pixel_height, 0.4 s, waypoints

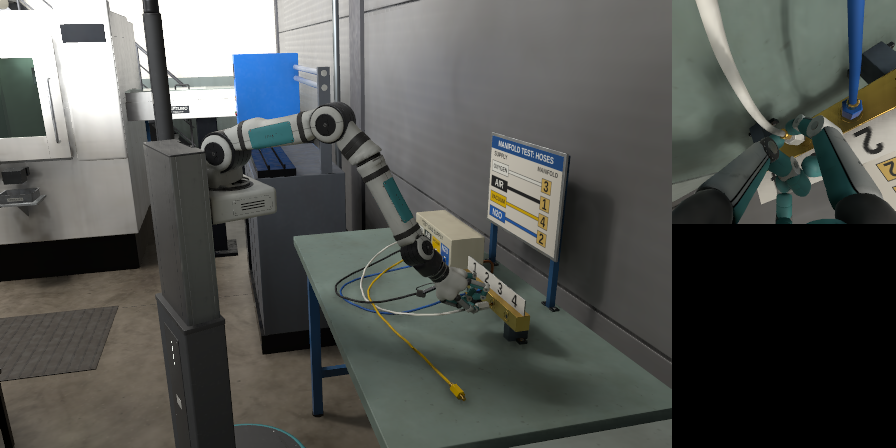R 372 706 1427, 67 73 13, 71 -69 16, 39, tips 0 28 100, 14 -3 146, 16 21 108, -16 22 108, -8 -1 143. Base. Camera 776, -1 30 95, 100 2 0

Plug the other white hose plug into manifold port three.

R477304075499501506499t500500500i484504490m499500500r499500500l518500487 B500500500
